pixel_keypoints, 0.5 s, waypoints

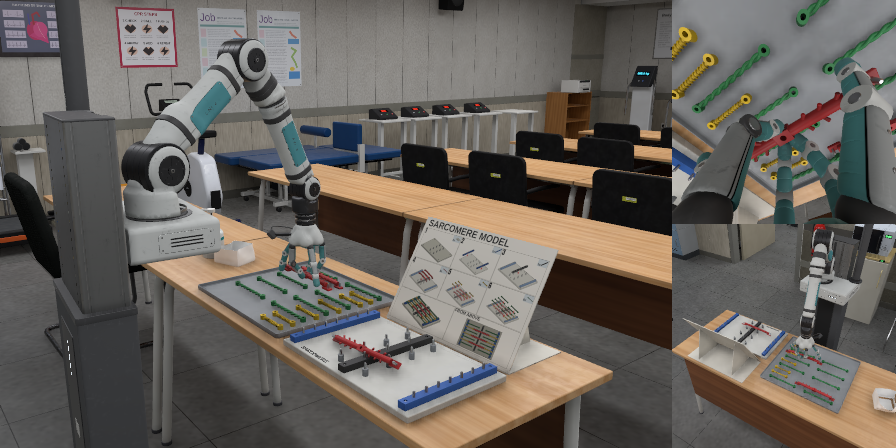R -85 143 1894, 1 97 25, 81 -15 57, 12, tips 0 -14 146, 89 -29 145, 8 12 146, -8 12 146, -100 -32 140. Base. Camera 1404, -1 -97 -24

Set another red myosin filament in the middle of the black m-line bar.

R488527441485591443491589440t500521486i500500500m494483490r507483490l500500500 B500500500
